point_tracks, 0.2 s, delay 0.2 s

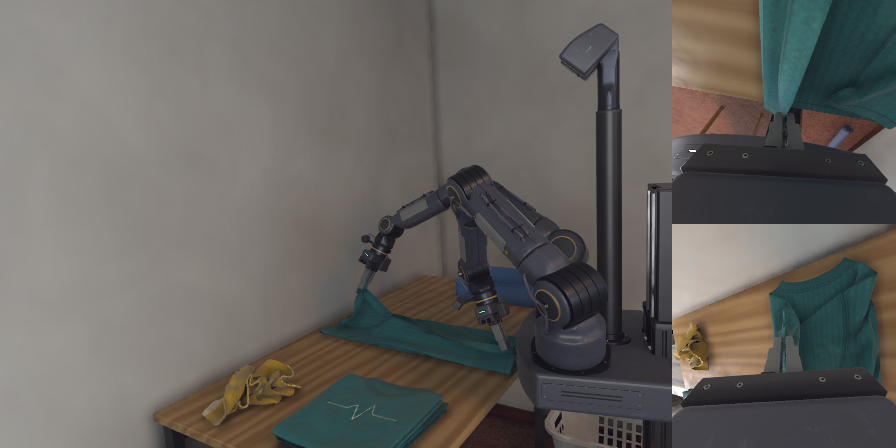R 93 212 1797, -42 90 8, 65 24 72, 4. L 463 334 1445, 32 93 -20, 60 -4 80, 4. Base. Camera 1404, -8 -99 -15
0: (377.3, 253.4, 1.787)
1: (360.0, 284.3, 1.788)
2: (364.4, 285.4, 1.806)
10: (487.2, 302.7, 1.468)
11: (505.1, 343.5, 1.455)
12: (502.0, 345.5, 1.435)
base: (0.000, 0.000, 0.000)

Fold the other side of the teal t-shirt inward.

0: (384.9, 261.2, 1.824)
1: (366.7, 290.9, 1.824)
2: (371.7, 292.5, 1.841)
10: (489.1, 305.3, 1.482)
11: (507.0, 345.8, 1.467)
12: (503.8, 347.8, 1.446)
